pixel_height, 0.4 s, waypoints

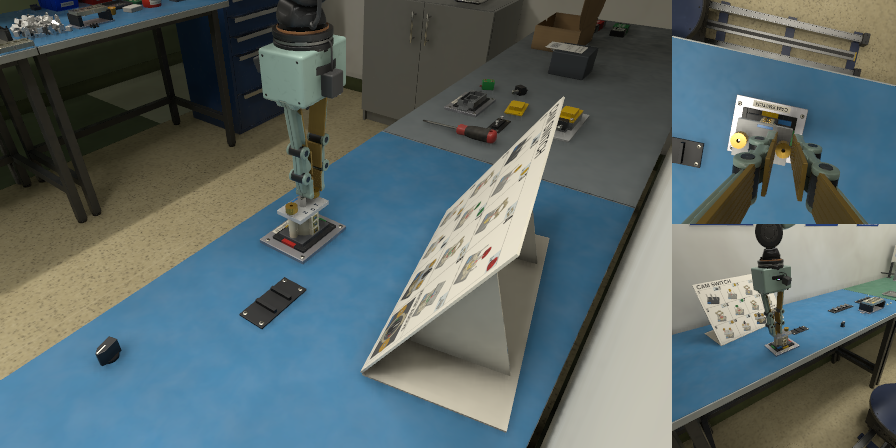R -49 449 743, 0 100 0, 54 0 84, 20. Base. Camera 553, 0 59 81, 100 1 0

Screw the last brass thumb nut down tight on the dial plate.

R310179103500535500495 B500500500
